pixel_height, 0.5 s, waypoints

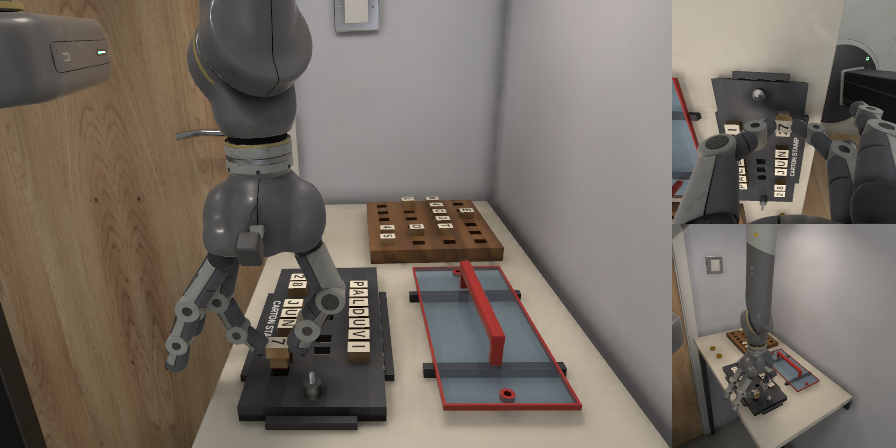R -73 290 439, 0 100 0, -100 0 4, 18, tips 0 -22 175, 30 95 176, 0 19 178, -30 98 176. Camera 354, -1 36 93, 100 4 0

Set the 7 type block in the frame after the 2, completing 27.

R275341056500500500485t500514495m500478491r500500500
